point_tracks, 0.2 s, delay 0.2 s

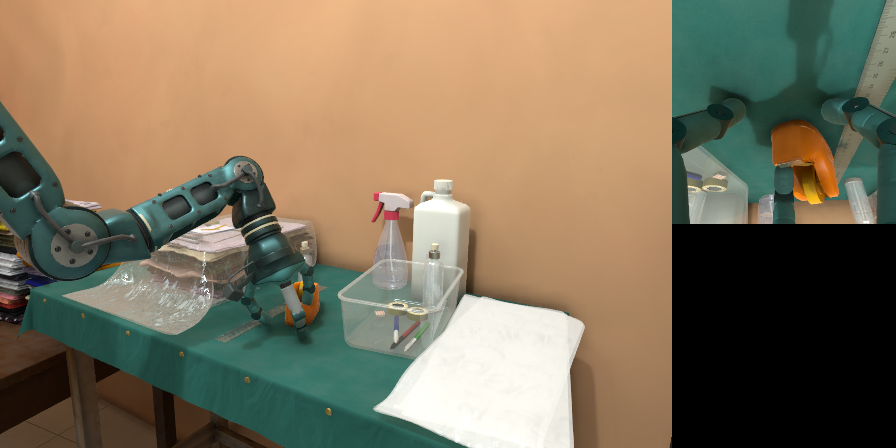R -77 154 838, 20 84 50, -43 -38 82, 71, tips 0 -44 153, 37 22 153, -38 22 152. Camera 351, 0 -98 -21
0: (271.0, 256.8, 0.778)
1: (299.7, 328.6, 0.801)
2: (280.7, 300.0, 0.875)
3: (0.000, -0.044, 0.153)
4: (0.037, 0.022, 0.153)
5: (-0.038, 0.022, 0.152)

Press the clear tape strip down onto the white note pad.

0: (271.9, 254.8, 0.775)
1: (299.8, 326.4, 0.799)
2: (281.8, 299.4, 0.869)
3: (0.000, -0.041, 0.153)
4: (0.035, 0.021, 0.153)
5: (-0.035, 0.020, 0.153)
